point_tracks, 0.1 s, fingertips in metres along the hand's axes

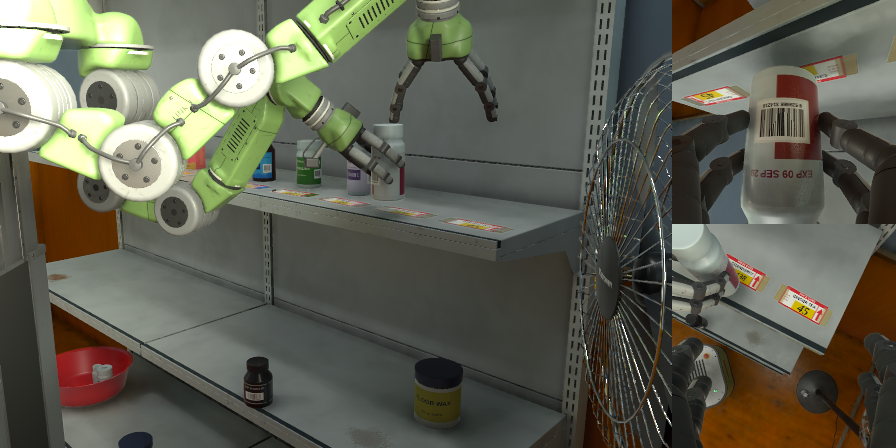R 165 -178 949, 15 77 62, 96 3 -27, 126, tips 18 -74 147, 18 74 147, -18 74 147, -18 -74 147. L 92 -106 1155, 75 55 36, -29 -21 93, 51, tips 18 33 147, 18 -34 147, -18 -35 146, -18 34 147. Camera 688, 0 -98 -22
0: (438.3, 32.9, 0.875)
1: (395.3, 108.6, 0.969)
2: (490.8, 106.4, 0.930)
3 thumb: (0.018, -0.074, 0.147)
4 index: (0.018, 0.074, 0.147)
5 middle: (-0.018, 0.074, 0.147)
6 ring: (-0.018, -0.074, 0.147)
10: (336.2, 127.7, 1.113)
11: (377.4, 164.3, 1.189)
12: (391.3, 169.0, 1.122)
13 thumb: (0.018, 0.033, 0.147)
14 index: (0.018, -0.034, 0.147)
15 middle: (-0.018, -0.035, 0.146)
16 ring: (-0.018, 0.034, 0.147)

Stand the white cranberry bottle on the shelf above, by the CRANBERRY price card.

0: (437.9, 33.3, 0.875)
1: (395.0, 109.0, 0.969)
2: (490.5, 106.7, 0.930)
10: (355.2, 128.4, 1.148)
11: (395.6, 164.3, 1.217)
12: (407.0, 167.9, 1.164)
13 thumb: (0.018, 0.026, 0.146)
14 index: (0.018, -0.024, 0.145)
15 middle: (-0.018, -0.024, 0.145)
16 ring: (-0.018, 0.024, 0.145)
